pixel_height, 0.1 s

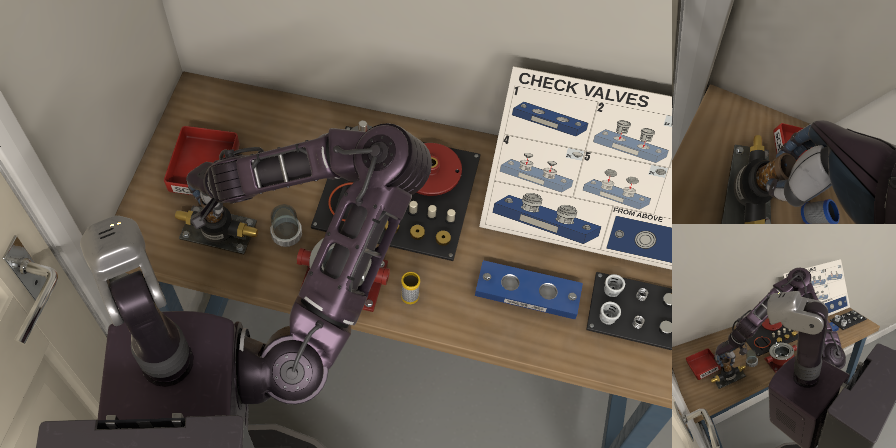R -275 1337 832, 0 100 0, -66 0 75, 24, tips 13 21 104, 17 57 105, 3 58 105, -11 52 102, -23 54 92. Base. Camera 1425, -4 86 51, 100 4 0

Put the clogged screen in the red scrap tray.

R208199104500500500485t501516496i500489497m500492498r500498500l500498500 B500500500
